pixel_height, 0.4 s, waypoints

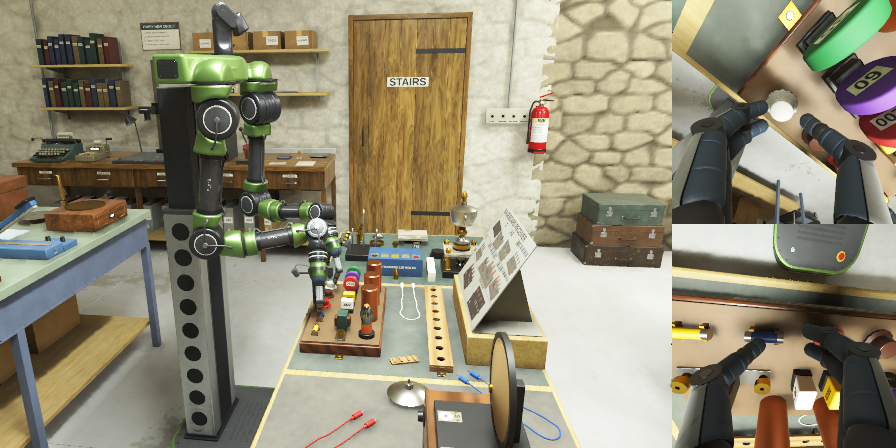R -62 720 1516, 0 100 7, -6 -7 100, 41, tips 0 -29 146, 12 28 147, -12 30 147. L -26 713 1727, -3 100 -2, 54 0 -84, 34, tips 0 26 145, 12 -25 147, -12 -25 147. Base. Camera 801, 0 29 96, 100 1 0

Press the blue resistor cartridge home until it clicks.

R319304078500500500497t500501500i500499500m500498500 L330276088500500500501t500499500i500500500m500500500 B500500500
